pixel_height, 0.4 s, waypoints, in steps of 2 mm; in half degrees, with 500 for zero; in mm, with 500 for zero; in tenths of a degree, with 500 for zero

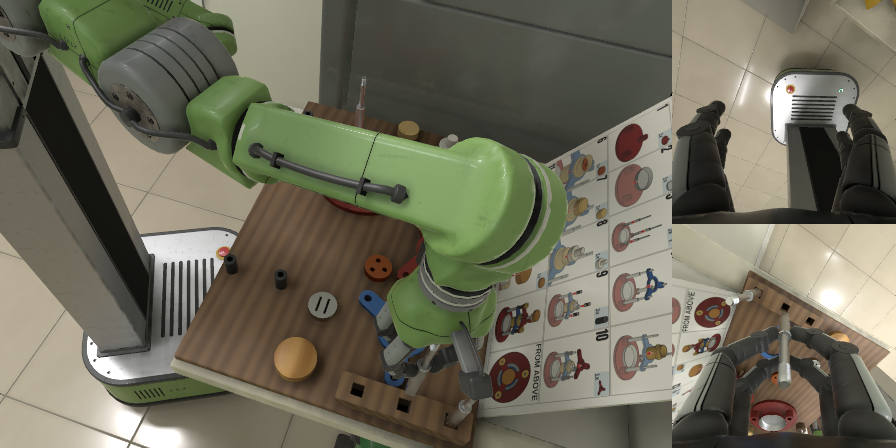R 119 513 204, 0 100 0, -98 0 -21, 9, tips 19 -12 146, 18 13 146, -18 6 143, -18 -5 143. L -197 831 836, 0 100 0, 16 0 -99, 126, tips 18 74 147, 18 -74 147, -18 -74 147, -18 74 147. Base. Camera 1526, 5 81 58, 100 -6 0

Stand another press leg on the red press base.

R426249534500500501491t500514494i500480491m500487494r500513493 L228133348500500500500 B500500500
